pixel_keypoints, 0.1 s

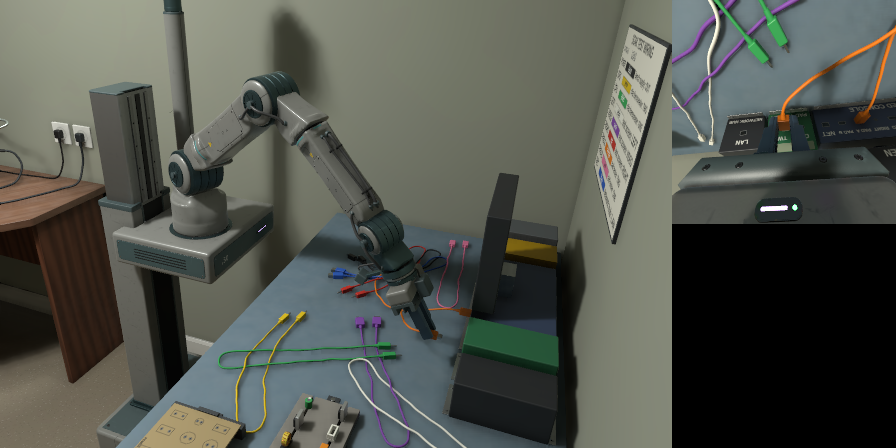R 183 211 1049, 44 87 22, 37 -40 84, 16. Base. Camera 710, 3 -90 -43

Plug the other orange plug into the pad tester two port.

R572603494596682502598673489 B500500500
